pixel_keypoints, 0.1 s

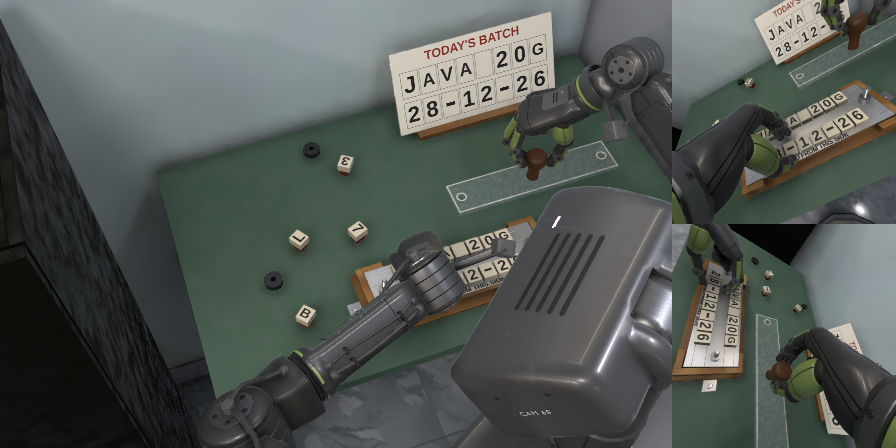R 309 -102 1296, 7 58 81, -98 -11 16, 27, tips 15 24 124, 23 65 125, 6 67 125, -9 40 60, -21 39 54. L 157 82 1256, 28 49 82, 30 77 -56, 31, tips 15 -24 125, 24 -70 125, 6 -70 126, -10 -42 56, -22 -42 51. Base. Camera 1130, -5 -58 -81

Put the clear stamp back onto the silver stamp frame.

R693332479695414481674411479t500512498i500496499m500495499r500501497l500500499 L573505486594590485582544487t500503500i500498500m500498500r500501505l500502505 B500500500
